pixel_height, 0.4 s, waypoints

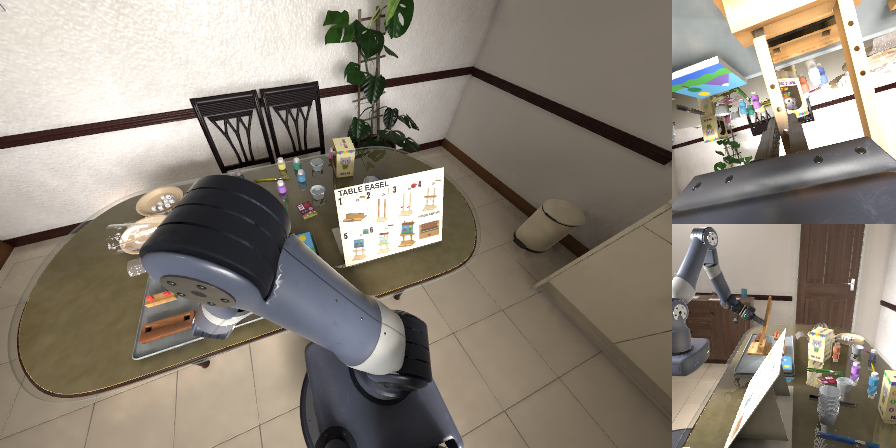R -303 584 320, -27 50 82, -95 0 -32, 15. Base. Camera 769, 0 78 63, 100 0 0

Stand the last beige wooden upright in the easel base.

R232265175500499500485 B500500500
